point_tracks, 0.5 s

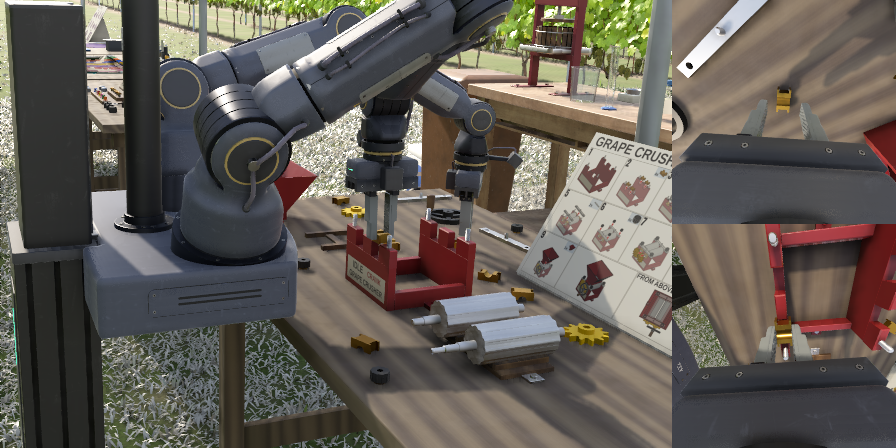R 73 11 1430, -2 97 24, 92 -8 38, 20. L 263 5 1750, -4 96 27, -23 26 -94, 44. Base. Camera 519, 4 -96 -27
0: (381.6, 158.4, 1.401)
1: (368.2, 230.9, 1.422)
2: (390.1, 228.9, 1.437)
10: (469.2, 167.6, 1.717)
11: (463.0, 229.6, 1.720)
12: (465.8, 221.4, 1.780)
base: (0.000, 0.000, 0.000)

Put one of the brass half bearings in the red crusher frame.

0: (381.3, 163.3, 1.403)
1: (373.4, 235.1, 1.427)
2: (384.5, 234.1, 1.435)
10: (467.4, 183.4, 1.727)
11: (461.3, 245.1, 1.729)
12: (463.9, 236.4, 1.790)
